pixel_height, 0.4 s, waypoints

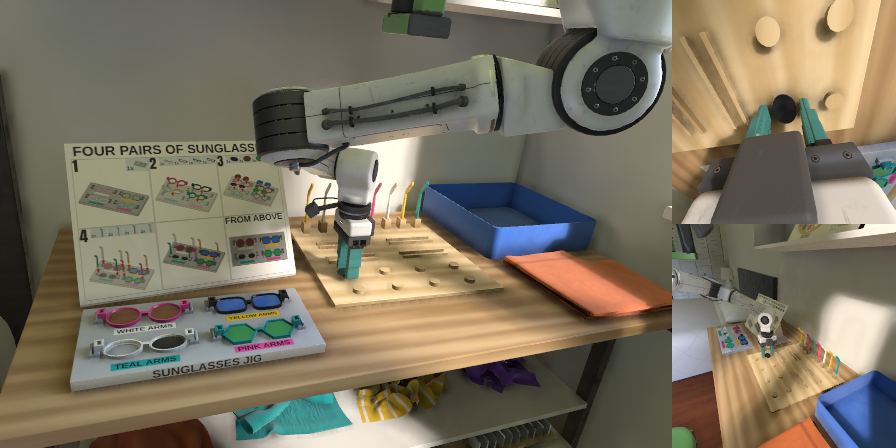R 69 476 937, 0 100 0, 32 0 -95, 43. Base. Camera 508, 3 37 93, 100 -9 0

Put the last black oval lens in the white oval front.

R346266032500500501486 B500500500
